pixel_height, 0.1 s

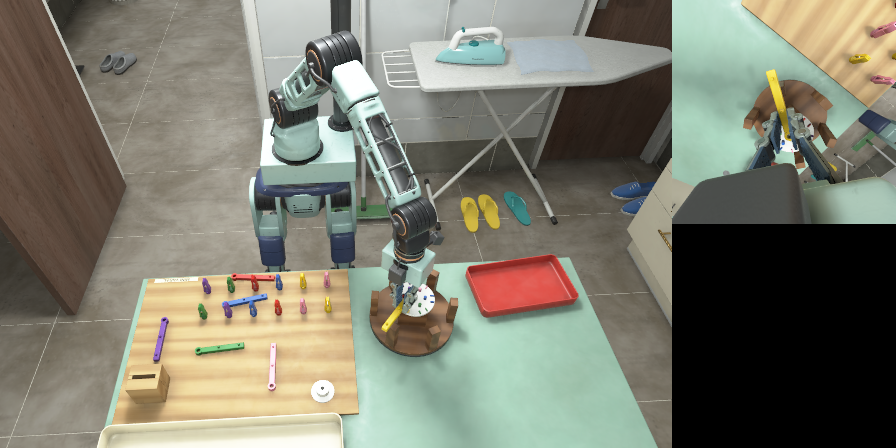R 134 971 638, 0 100 -1, -80 1 60, 13. Base. Camera 1131, -2 74 67, 100 2 0

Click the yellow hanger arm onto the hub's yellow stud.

R401305140498499501487 B500500500
